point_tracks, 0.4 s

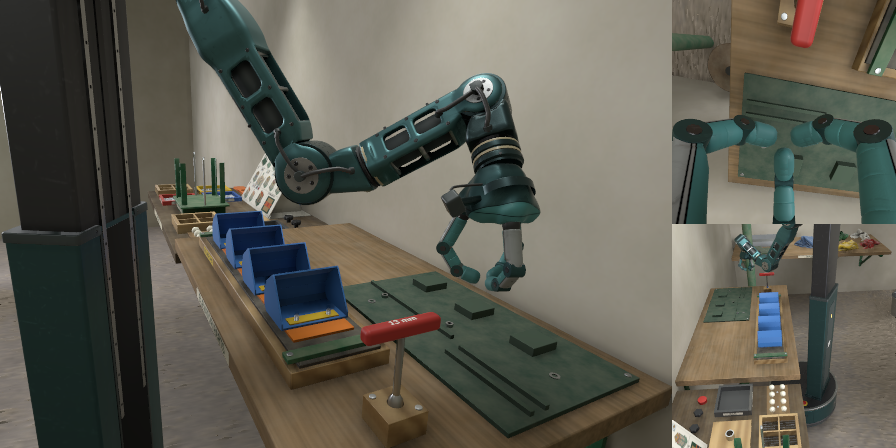R 198 81 570, -4 97 25, -14 -26 96, 15, tips 0 -16 136, 14 8 136, -14 8 137. Base. Camera 1242, 4 -97 -26
0: (496.9, 195.4, 0.540)
1: (490.7, 289.6, 0.553)
2: (478.2, 279.1, 0.587)
3: (0.000, -0.016, 0.136)
4: (0.014, 0.008, 0.136)
5: (-0.014, 0.008, 0.137)
base: (0.000, 0.000, 0.000)

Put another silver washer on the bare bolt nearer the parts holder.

0: (501.8, 197.6, 0.544)
1: (496.5, 291.0, 0.558)
2: (482.6, 280.4, 0.592)
